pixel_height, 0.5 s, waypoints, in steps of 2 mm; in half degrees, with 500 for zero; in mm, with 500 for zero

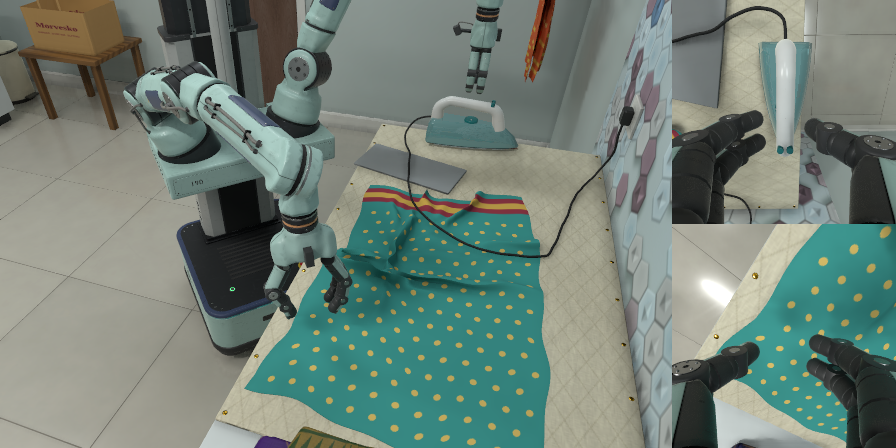R -50 694 643, 6 99 -9, 96 -4 28, 56, tips 0 -40 177, 15 38 178, -15 39 178. L 406 582 1409, 0 100 0, 27 0 96, 46, tips 0 35 177, 15 -33 178, -15 -33 178. Camera 1492, 0 62 79, 100 1 0

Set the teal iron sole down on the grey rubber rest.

R312322371503500503501t500500500i500500500m500500500 L473097429500508500501t500500501i500500500m500500501
